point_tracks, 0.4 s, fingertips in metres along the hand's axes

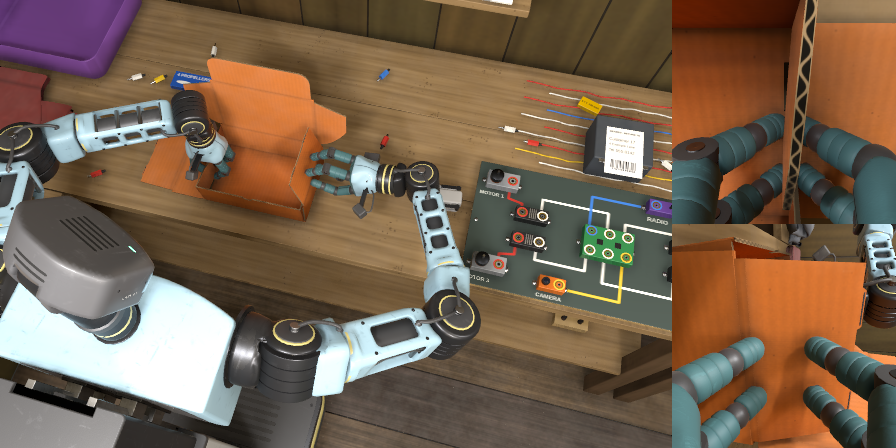R -39 -110 1226, -94 -14 30, -21 -44 -88, 24, tips 19 -20 131, 19 21 131, -19 21 131, -19 -20 131. L -268 -127 1341, 5 38 92, -96 -22 14, 0, tips 18 8 130, 19 -5 130, -19 -1 128, -19 13 130. Base. Camera 1181, -4 -40 -91
0: (372.0, 176.5, 1.191)
1: (318.4, 174.9, 1.245)
2: (313.3, 163.8, 1.207)
3 thumb: (0.019, -0.020, 0.131)
4 index: (0.019, 0.021, 0.131)
5 middle: (-0.019, 0.021, 0.131)
6 ring: (-0.019, -0.020, 0.131)
10: (202.7, 139.3, 1.231)
11: (212.0, 165.5, 1.343)
12: (220.3, 167.4, 1.340)
13 thumb: (0.018, 0.008, 0.130)
14 index: (0.019, -0.005, 0.130)
15 middle: (-0.019, -0.001, 0.128)
16 ring: (-0.019, 0.013, 0.130)
base: (0.000, 0.000, 0.000)

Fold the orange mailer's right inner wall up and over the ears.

0: (357.5, 165.9, 1.168)
1: (321.4, 180.1, 1.264)
2: (305.2, 167.3, 1.230)
3 thumb: (0.019, -0.024, 0.131)
4 index: (0.019, 0.024, 0.131)
5 middle: (-0.019, 0.024, 0.131)
6 ring: (-0.019, -0.025, 0.131)
10: (203.4, 141.4, 1.237)
11: (212.6, 167.1, 1.349)
12: (221.1, 169.0, 1.346)
13 thumb: (0.019, -0.001, 0.127)
14 index: (0.019, 0.007, 0.124)
15 middle: (-0.019, 0.006, 0.125)
16 ring: (-0.019, 0.003, 0.125)
